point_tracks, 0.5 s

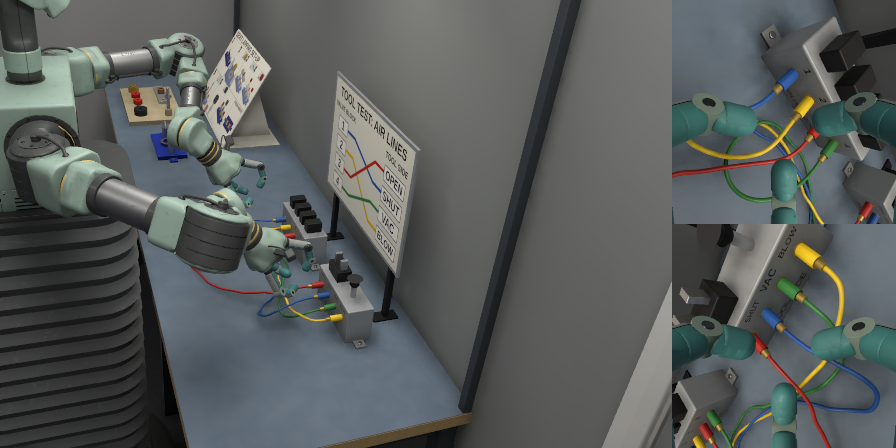R -80 112 1438, 57 56 60, -75 65 11, 40, tips 0 -28 133, 24 14 133, -24 14 133. L -206 -74 1725, 57 56 61, 75 -66 -10, 39, tips 0 28 133, 24 -14 132, -24 -14 133. Base. Camera 974, 9 -85 -52
0: (260.1, 245.9, 1.366)
1: (307.4, 267.9, 1.435)
2: (286.0, 286.2, 1.441)
3: (0.000, -0.028, 0.133)
4: (0.024, 0.014, 0.133)
5: (-0.024, 0.014, 0.133)
10: (220.3, 163.9, 1.652)
11: (261.2, 185.3, 1.722)
12: (243.6, 201.0, 1.728)
13: (0.000, 0.028, 0.133)
14: (0.024, -0.014, 0.132)
15: (-0.024, -0.014, 0.133)
base: (0.000, 0.000, 0.000)

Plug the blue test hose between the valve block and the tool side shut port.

0: (240.6, 244.1, 1.279)
1: (292.5, 266.8, 1.348)
2: (269.9, 286.7, 1.354)
10: (196.9, 144.3, 1.621)
11: (240.1, 166.2, 1.691)
12: (222.1, 182.8, 1.697)
13: (0.000, 0.028, 0.132)
14: (0.024, -0.014, 0.133)
15: (-0.025, -0.014, 0.133)
